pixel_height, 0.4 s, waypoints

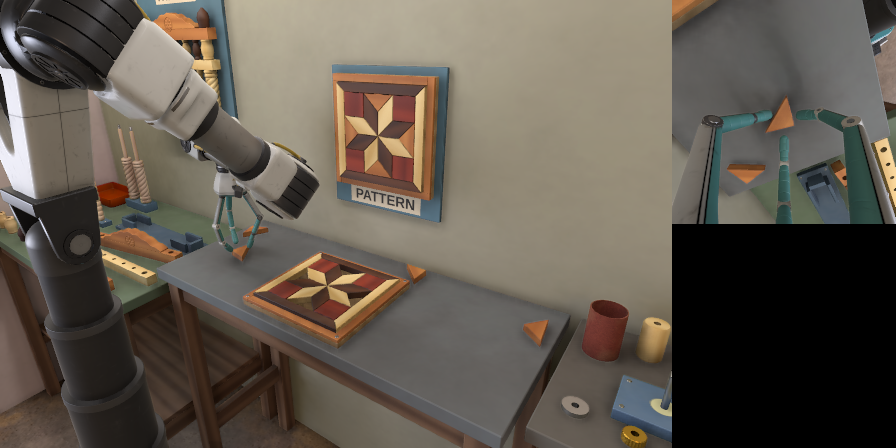R -279 528 1109, -1 100 0, -100 -1 8, 43, tips 0 -28 200, 23 14 199, -24 14 200. Base. Camera 563, -2 40 92, 100 4 0

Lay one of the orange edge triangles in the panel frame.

R238249018t500500500i500500500m501500500 B500500500
